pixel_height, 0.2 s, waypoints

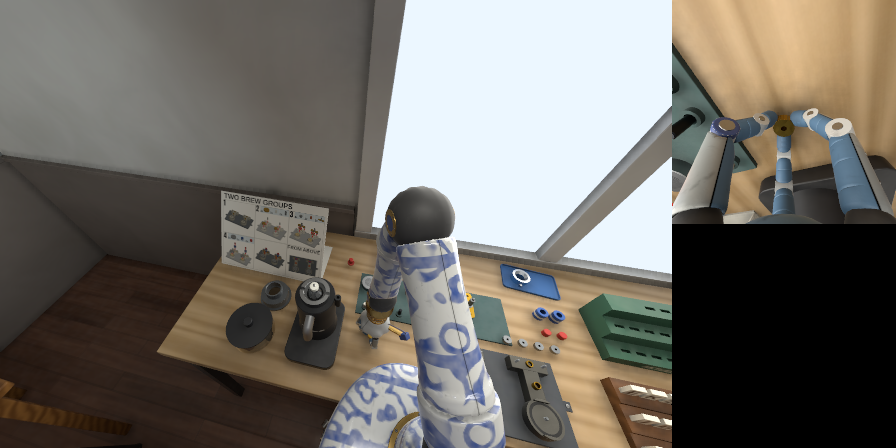R 117 830 307, 0 100 0, -88 0 -48, 19, tips 0 -17 146, 15 8 146, -15 9 145. Base. Camera 846, 0 71 70, 100 0 0

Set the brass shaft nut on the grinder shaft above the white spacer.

R371334015500500500485t500510496i487493493m511493494 B500500500
